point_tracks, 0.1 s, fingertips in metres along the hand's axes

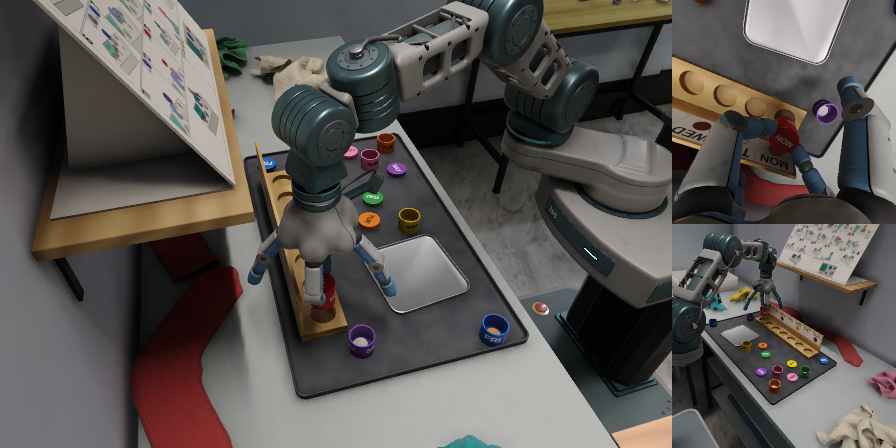R -21 83 717, 1 73 68, -12 68 -72, 32, tips 0 -25 156, 98 0 156, 0 26 156, -98 0 156. Base. Camera 650, -1 -73 -69
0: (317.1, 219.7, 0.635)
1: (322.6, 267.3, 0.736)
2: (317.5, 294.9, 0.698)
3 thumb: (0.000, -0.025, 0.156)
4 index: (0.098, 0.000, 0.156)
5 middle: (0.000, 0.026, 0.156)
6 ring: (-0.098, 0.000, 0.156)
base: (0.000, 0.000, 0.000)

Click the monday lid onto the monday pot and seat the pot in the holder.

0: (317.3, 220.9, 0.636)
1: (322.0, 272.1, 0.732)
2: (318.3, 291.8, 0.705)
3 thumb: (0.000, -0.002, 0.145)
4 index: (0.098, 0.000, 0.155)
5 middle: (0.000, -0.010, 0.135)
